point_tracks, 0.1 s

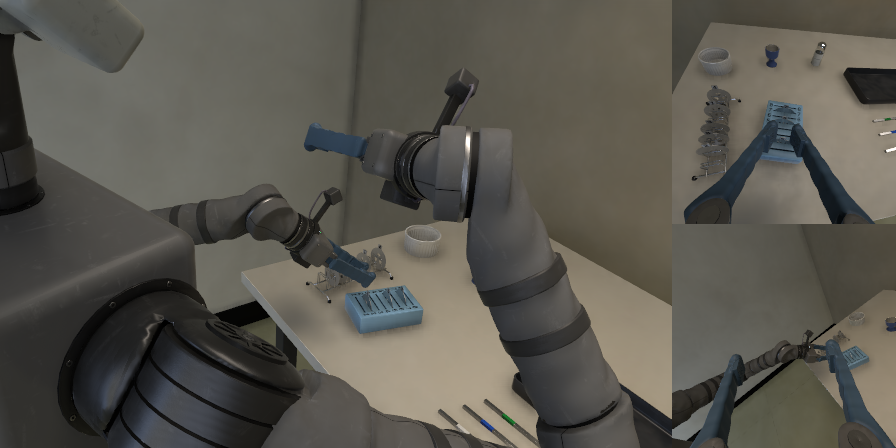R 35 -87 753, -33 -18 93, 89 26 37, 124. L 52 96 1168, 71 47 53, 32 46 -83, 20. Camera 732, 7 -88 -46
0: (405.2, 161.8, 0.642)
1: (311.1, 135.6, 0.727)
2: (411.5, 170.6, 0.780)
10: (317.5, 244.9, 1.104)
11: (365.7, 278.1, 1.151)
12: (358.3, 267.2, 1.184)

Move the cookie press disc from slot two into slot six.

10: (320.8, 249.3, 1.110)
11: (368.5, 282.1, 1.157)
12: (361.1, 271.1, 1.191)
